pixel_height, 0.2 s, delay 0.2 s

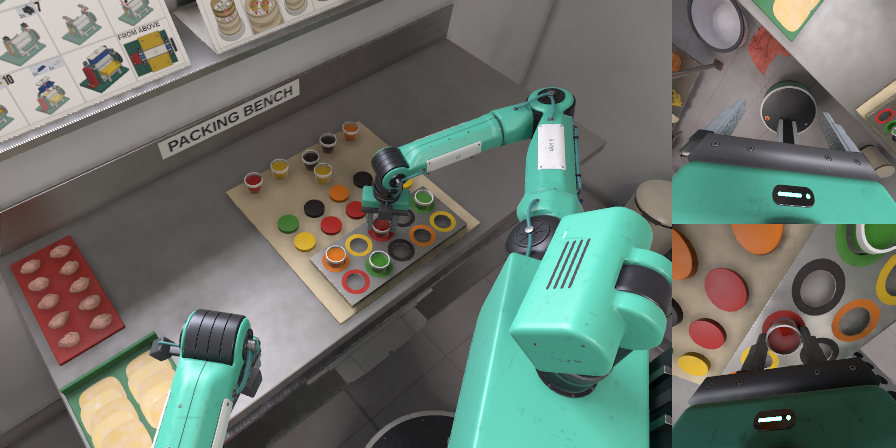R 145 1032 782, 0 100 -1, 100 0 -9, 48. L -133 822 277, 0 100 0, 35 0 94, 110. Base. Camera 1083, 2 80 60, 100 -3 0

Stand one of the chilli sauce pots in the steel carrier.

R381224051500500500514 L237395261 B500500500
